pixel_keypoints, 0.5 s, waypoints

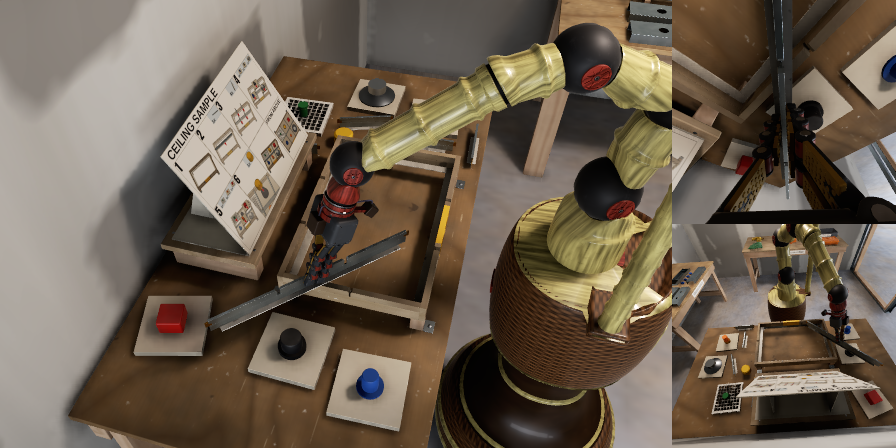R -46 103 1261, -27 75 60, 49 64 -59, 5. Base. Camera 1978, -2 -66 -75

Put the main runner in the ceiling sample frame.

R532409597520479581527483588 B500500500
